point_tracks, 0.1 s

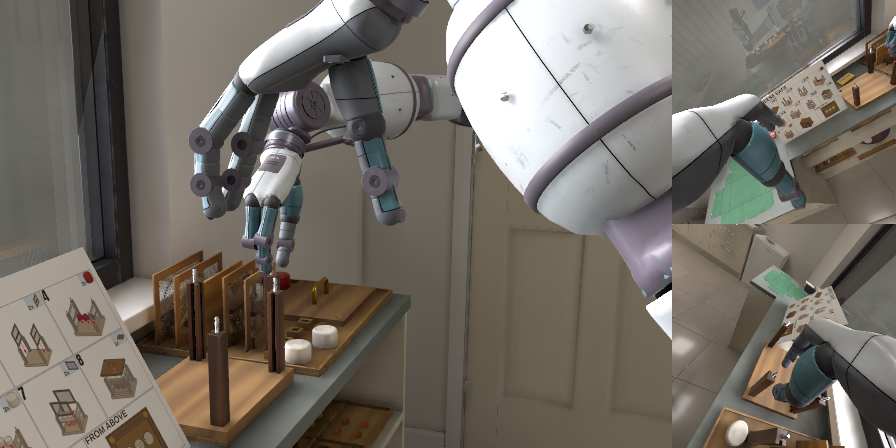R -95 54 1278, -2 98 18, -40 16 -90, 19, tips 22 31 153, 23 86 155, 9 54 93. L -26 -21 676, 0 98 22, 94 8 -32, 119, tips 21 14 152, 30 -130 154, 6 -130 154. Base. Camera 543, 0 -97 -23
0: (273.8, 180.3, 1.256)
1: (278.8, 255.6, 1.295)
2: (266.9, 260.5, 1.260)
3: (0.022, 0.031, 0.153)
4: (0.023, 0.086, 0.155)
5: (0.009, 0.054, 0.093)
10: (301.7, 46.0, 0.650)
11: (385.2, 203.0, 0.654)
12: (225.3, 191.8, 0.699)
13: (0.021, 0.014, 0.152)
14: (0.030, -0.130, 0.154)
15: (0.006, -0.130, 0.154)
base: (0.000, 0.000, 0.000)

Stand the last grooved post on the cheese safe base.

0: (270.7, 168.7, 1.301)
1: (276.3, 241.5, 1.342)
2: (265.1, 246.3, 1.307)
4: (0.022, 0.086, 0.155)
5: (0.009, 0.055, 0.092)
10: (301.9, 46.0, 0.651)
11: (385.2, 202.7, 0.655)
12: (225.6, 191.6, 0.700)
